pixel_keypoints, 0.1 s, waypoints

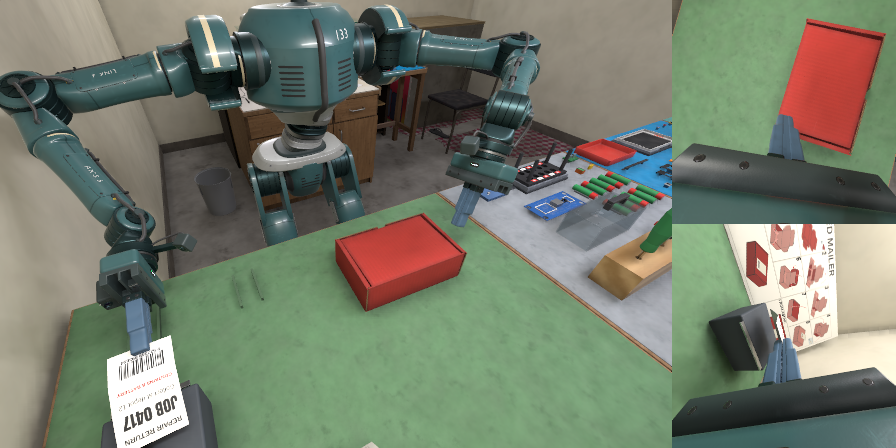R -260 162 404, 43 74 -52, 9 -61 -79, 0. L 242 -8 592, -28 92 28, -47 -39 80, 0. Base. Camera 1330, -1 -77 -64

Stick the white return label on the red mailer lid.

R366525594383621606380613610 L647403499618490500626495500 B500500500
